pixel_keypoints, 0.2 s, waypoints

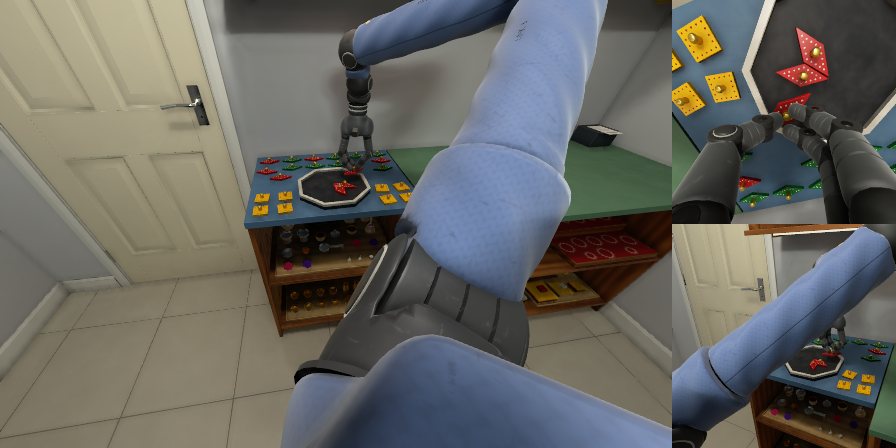R 70 -222 915, 0 77 64, -98 -13 16, 1, tips 0 -12 177, 15 15 179, -15 9 177. Base. Head -64 39. Camera 1270, 0 -77 -63

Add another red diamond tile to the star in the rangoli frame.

R512362495512411496509412494t500505498i500494498m500500500 B500500500
